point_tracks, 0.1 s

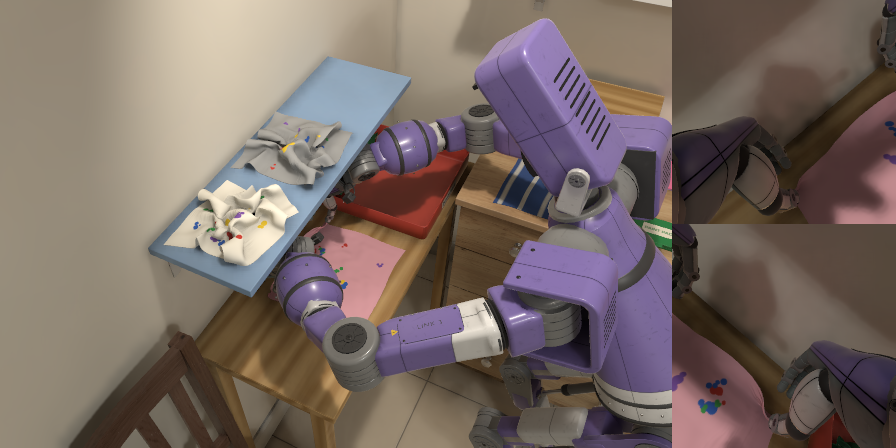R -42 -19 1552, 3 68 74, -95 -22 24, 29, tips 14 25 124, 21 69 125, 4 69 125, -13 69 122. L -155 136 1418, 4 67 74, 82 41 -41, 28, tips 15 -26 124, 21 -68 125, 4 -69 125, -12 -69 122. Base. Camera 1168, -4 -68 -73
0: (315.8, 180.7, 1.464)
1: (327.3, 217.7, 1.546)
2: (309.0, 213.4, 1.558)
3: (0.014, 0.025, 0.124)
4: (0.021, 0.069, 0.125)
5: (0.004, 0.069, 0.125)
6: (-0.013, 0.069, 0.122)
10: (260.7, 248.5, 1.330)
11: (275.3, 287.0, 1.409)
12: (259.2, 277.7, 1.428)
13: (0.015, -0.026, 0.124)
14: (0.021, -0.068, 0.125)
15: (0.004, -0.069, 0.125)
16: (-0.012, -0.069, 0.122)
base: (0.000, 0.000, 0.000)

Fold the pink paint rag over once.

0: (317.3, 177.7, 1.455)
1: (327.4, 215.0, 1.539)
2: (307.9, 209.8, 1.549)
3: (0.015, 0.024, 0.124)
4: (0.021, 0.070, 0.125)
5: (0.004, 0.071, 0.125)
6: (-0.013, 0.070, 0.122)
10: (262.4, 246.1, 1.319)
11: (275.8, 284.7, 1.399)
12: (258.4, 274.1, 1.419)
13: (0.015, -0.024, 0.124)
14: (0.021, -0.070, 0.125)
15: (0.004, -0.070, 0.125)
16: (-0.012, -0.071, 0.122)
